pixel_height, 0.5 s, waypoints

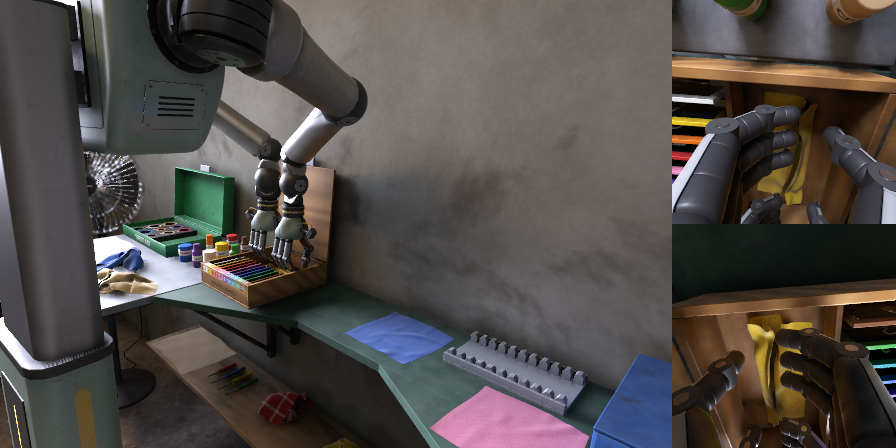R -113 403 1125, -2 100 -1, -71 -3 -71, 33, tips 0 -47 145, 23 2 140, 0 4 140, -23 2 140. L -194 404 1209, -3 100 -2, 72 3 69, 25, tips 0 47 145, 23 4 137, 0 4 137, -23 4 137. Base. Camera 454, 1 24 97, 100 -2 0

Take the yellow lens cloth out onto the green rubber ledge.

R291270040499500501494t500500500i500495498m500493498r500494497 L266260039499500500501t500500500i500500500m500500500r500500500 B500500500
